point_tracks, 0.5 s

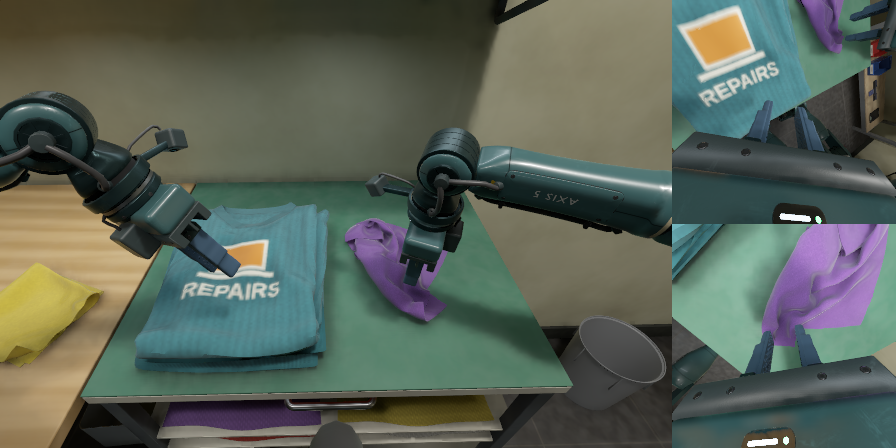R 125 71 530, -2 68 73, 36 -68 64, 31. L -147 50 415, 47 62 63, 77 5 -63, 32. Base. Head 0 40. Camera 1281, 0 -77 -64
0: (429.9, 215.0, 0.442)
1: (409.4, 279.7, 0.513)
2: (415.9, 255.3, 0.546)
10: (137.4, 199.0, 0.339)
11: (230.0, 265.0, 0.398)
12: (207.3, 259.8, 0.431)
base: (0.000, 0.000, 0.000)
head: (0.001, 0.698)

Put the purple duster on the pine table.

0: (452.4, 195.8, 0.461)
1: (421.3, 258.2, 0.535)
2: (434.3, 236.8, 0.567)
10: (137.5, 199.0, 0.339)
11: (230.1, 265.0, 0.398)
12: (207.4, 259.8, 0.431)
head: (0.000, 0.696)
